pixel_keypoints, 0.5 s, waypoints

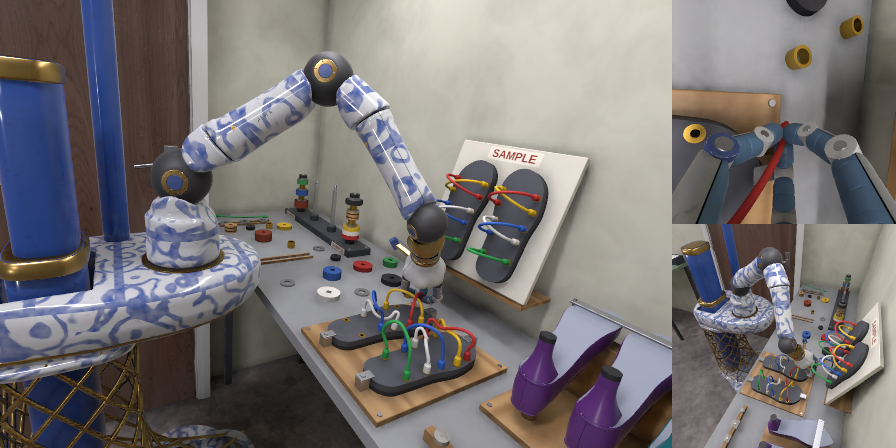R 203 166 875, 14 67 73, 98 -19 -1, 3, tips 0 -10 148, 7 4 147, -10 5 148. Base. Camera 451, 9 -95 -29

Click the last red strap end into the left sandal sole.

R582519496576581475583579476t500508496i491496496m509495495 B500500500
